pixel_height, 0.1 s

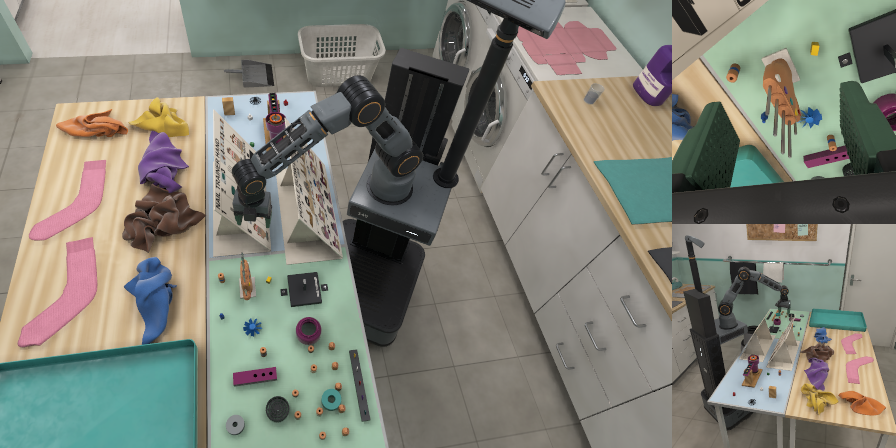R -158 1091 748, -1 100 1, 100 1 -6, 71. Base. Camera 1347, 6 83 56, 100 -7 0

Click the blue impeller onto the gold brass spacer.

R251240246499502500500 B500500500
